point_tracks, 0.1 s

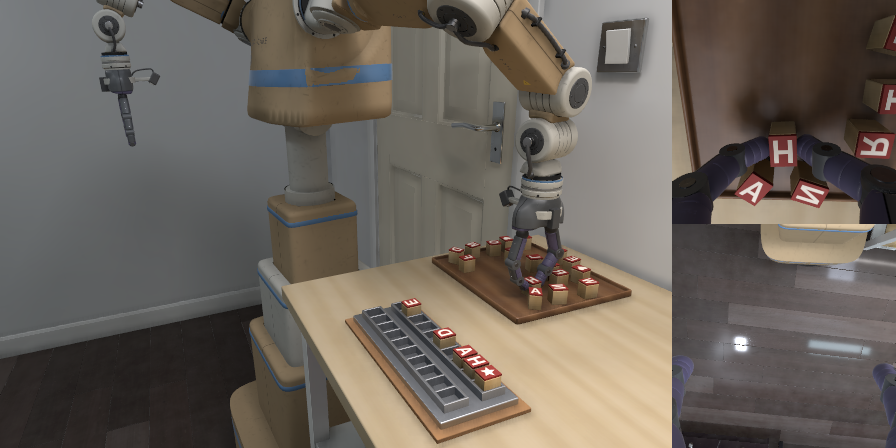R -480 -205 1104, 5 94 33, 42 28 -86, 126, tips 0 -74 146, 0 74 147. L 327 93 791, 5 94 33, 92 -17 35, 16, tips 0 16 146, 0 -16 146. Base. Camera 395, -5 -94 -33
0: (118.9, 81.3, 1.065)
1: (127.9, 131.4, 1.167)
2: (130.6, 138.9, 1.041)
3: (0.000, -0.074, 0.146)
4: (0.000, 0.074, 0.147)
10: (537.8, 210.5, 0.751)
11: (539.2, 276.7, 0.797)
12: (522.7, 281.2, 0.784)
13: (0.000, 0.016, 0.146)
14: (0.000, -0.016, 0.146)
base: (0.000, 0.000, 0.000)

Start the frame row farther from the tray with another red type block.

0: (119.0, 81.3, 1.065)
1: (127.9, 131.5, 1.167)
2: (130.6, 138.9, 1.041)
10: (537.8, 210.5, 0.751)
11: (535.7, 277.7, 0.794)
12: (526.4, 280.2, 0.787)
13: (0.000, 0.005, 0.141)
14: (0.000, 0.001, 0.139)
